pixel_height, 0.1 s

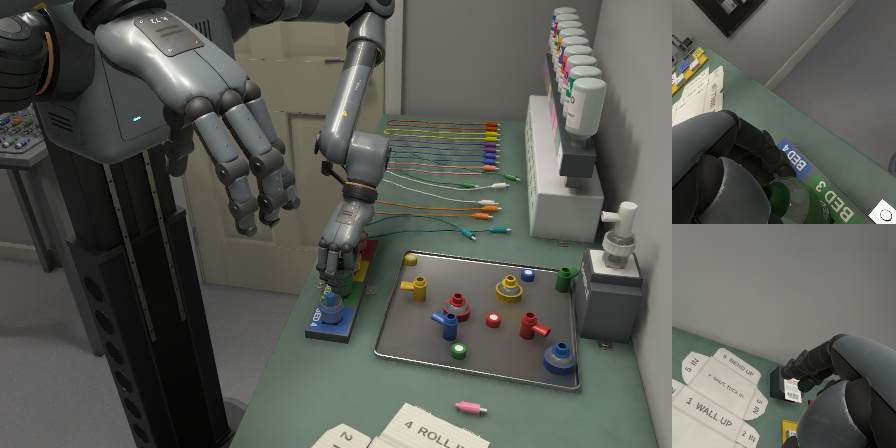R -100 222 424, 0 100 0, 79 0 -61, 96, tips 17 -13 122, 29 106 124, 6 107 125, -18 107 121. L -19 659 882, 1 100 0, 46 0 89, 40, tips 17 -18 123, 26 -73 125, 6 -74 125, -14 -43 56. Base. Camera 729, -2 53 85, 100 4 0

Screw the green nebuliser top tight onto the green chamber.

R224180507500500500500 L339270069501540500485t502476495i499512497m500513497r500500501 B500500500
